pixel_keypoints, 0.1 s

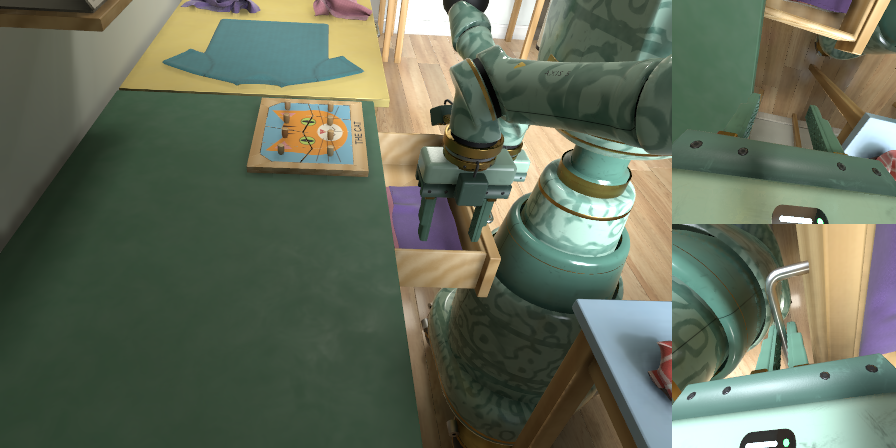R 306 -43 1039, -6 75 65, -100 -3 -5, 10. L 156 9 691, -5 76 64, 100 2 6, 60. Base. Camera 1307, 5 -76 -65

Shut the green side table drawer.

R658394501648468499637467500 L631398500640509500583508500 B500500500
